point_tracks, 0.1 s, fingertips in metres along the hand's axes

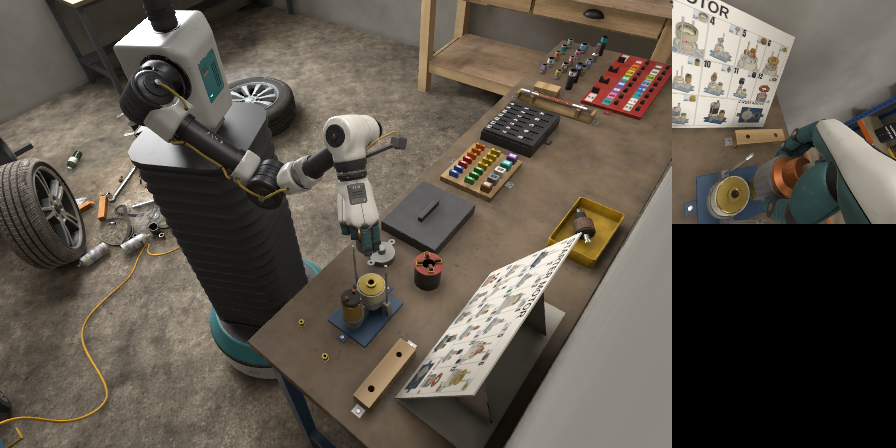R 67 30 931, 9 67 74, 15 72 -68, 41, tips 15 18 124, 23 73 125, 7 74 125, -10 42 56, -22 42 51. Base. Camera 970, -10 -67 -73
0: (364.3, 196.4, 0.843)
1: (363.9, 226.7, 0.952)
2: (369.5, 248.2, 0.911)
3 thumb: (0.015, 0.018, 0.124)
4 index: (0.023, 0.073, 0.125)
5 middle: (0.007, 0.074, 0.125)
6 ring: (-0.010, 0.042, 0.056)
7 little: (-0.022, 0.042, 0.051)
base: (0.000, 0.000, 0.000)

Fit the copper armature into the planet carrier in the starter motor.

0: (365.3, 207.7, 0.864)
1: (366.2, 238.4, 0.968)
2: (368.9, 254.8, 0.937)
3 thumb: (0.018, 0.057, 0.111)
4 index: (0.021, 0.052, 0.119)
5 middle: (0.006, 0.053, 0.118)
